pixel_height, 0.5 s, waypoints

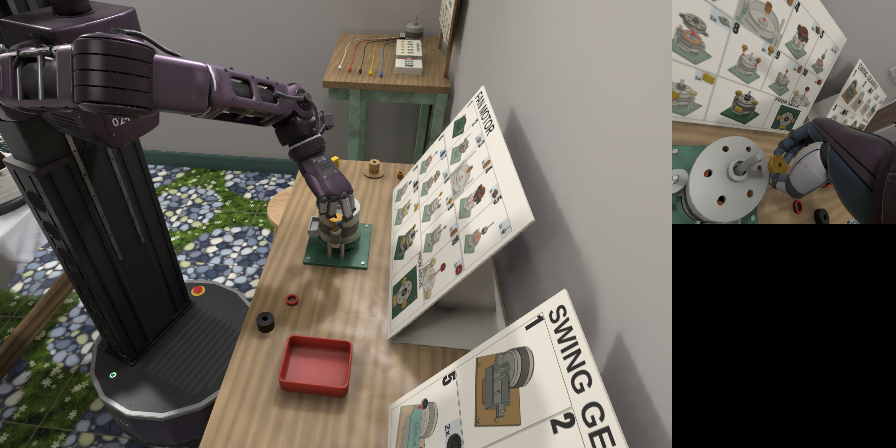R 1 469 596, 0 100 0, 68 0 -73, 17, tips 11 24 104, 20 54 106, 5 54 105, -8 34 49, -18 33 45. Base. Camera 578, 0 63 78, 100 0 0

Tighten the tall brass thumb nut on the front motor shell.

R335216109500506500485t501501500i500499500m500499499r500502498l500502498 B500500500
